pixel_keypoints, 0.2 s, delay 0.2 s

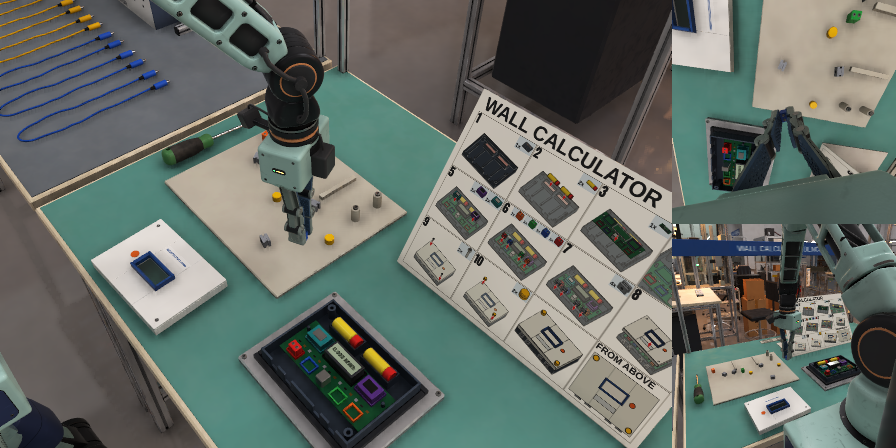R -53 5 948, 0 68 73, 39 -68 62, 11. Base. Camera 790, 0 -68 -73

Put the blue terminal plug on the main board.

R467485423465581434474567426 B500500500
